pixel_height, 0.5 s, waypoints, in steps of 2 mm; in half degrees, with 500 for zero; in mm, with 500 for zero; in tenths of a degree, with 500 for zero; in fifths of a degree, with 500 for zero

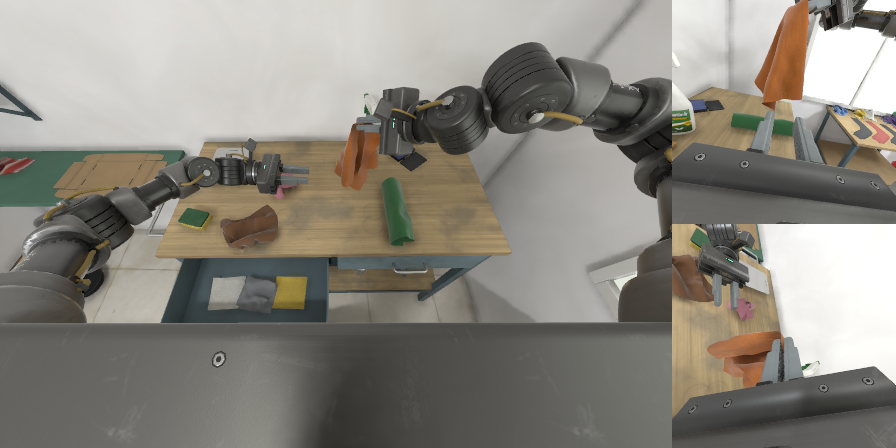R 60 308 442, -59 47 66, -1 -82 57, 4. L -89 472 444, 100 5 -3, -3 0 -100, 27. Base. Head 0 59. Camera 1573, 0 86 52, 100 0 0

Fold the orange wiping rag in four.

R363119637500500500502 L309176549501495491500 B500500500 E501499
